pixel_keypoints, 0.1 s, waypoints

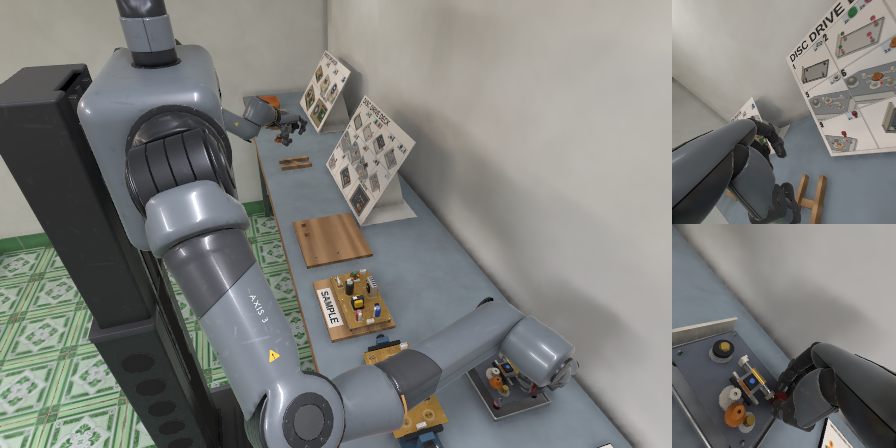R 361 293 706, -1 80 60, 84 -32 43, 9, tips 17 34 124, 25 60 124, 6 58 124, -13 40 62. L -147 -306 1359, 11 56 82, -53 73 -43, 20, tips 17 -21 108, 26 -71 109, 6 -44 74, -13 -40 66. Base. Camera 714, 0 -80 -60

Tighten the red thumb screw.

R714673502687732512697733493t502516495i499493498m500492497r500500497 L451330501454377498462364502t500500500m500500500r500500500 B500500500
